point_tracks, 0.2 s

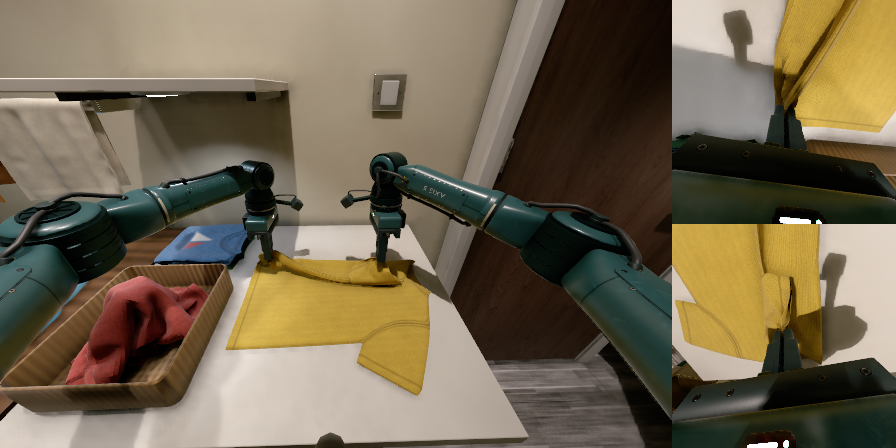R 109 76 545, 0 92 40, -3 -40 92, 3. L -178 79 592, 0 90 44, 1 44 -90, 3. Base. Head -1 31. Camera 426, 0 -85 -52
0: (383.9, 207.5, 0.497)
1: (380.7, 256.6, 0.534)
2: (378.7, 251.7, 0.555)
10: (261.2, 210.9, 0.540)
11: (266.6, 255.3, 0.582)
12: (268.9, 250.4, 0.603)
base: (0.000, 0.000, 0.000)
head: (-0.020, 0.548)

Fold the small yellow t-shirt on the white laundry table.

0: (384.5, 198.8, 0.492)
1: (380.5, 247.5, 0.537)
2: (378.7, 242.8, 0.555)
10: (260.8, 208.2, 0.540)
11: (266.7, 252.0, 0.586)
12: (268.9, 247.1, 0.606)
